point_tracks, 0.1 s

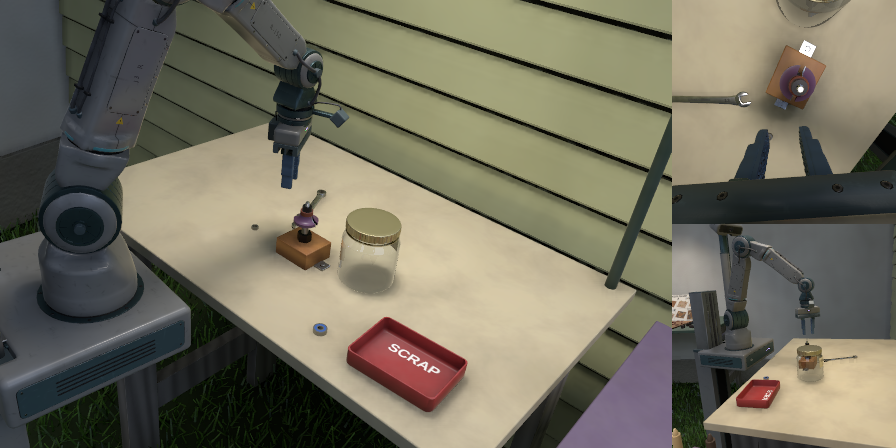R -90 -91 1293, -11 85 52, -20 49 -85, 32. Base. Camera 763, 11 -85 -52
0: (293.4, 119.1, 1.231)
1: (292.1, 170.7, 1.315)
2: (285.2, 182.3, 1.271)
base: (0.000, 0.000, 0.000)

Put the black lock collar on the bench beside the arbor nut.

0: (309.5, 133.5, 1.219)
1: (308.4, 184.9, 1.303)
2: (299.5, 196.5, 1.260)
